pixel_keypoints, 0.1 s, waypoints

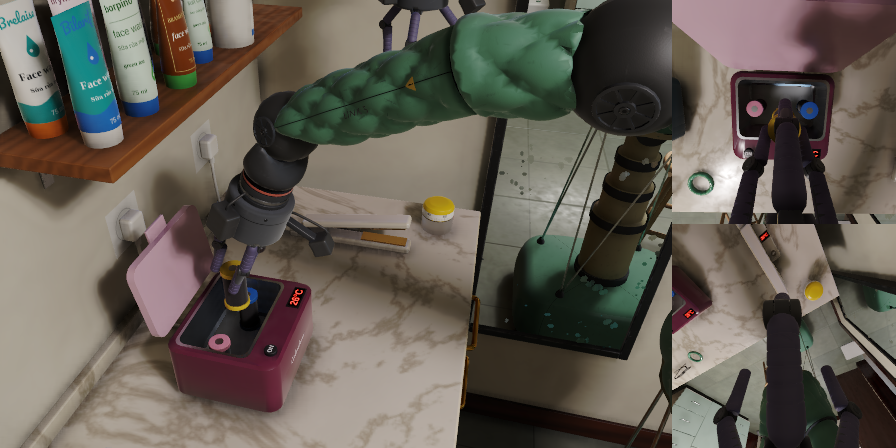R 124 -250 906, 0 82 57, 26 -55 79, 102. L -140 65 785, -36 71 61, -23 -70 68, 35. Camera 677, 0 -82 -57

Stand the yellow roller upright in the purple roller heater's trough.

R584145499572282499583243499 L421478503395552501399594505
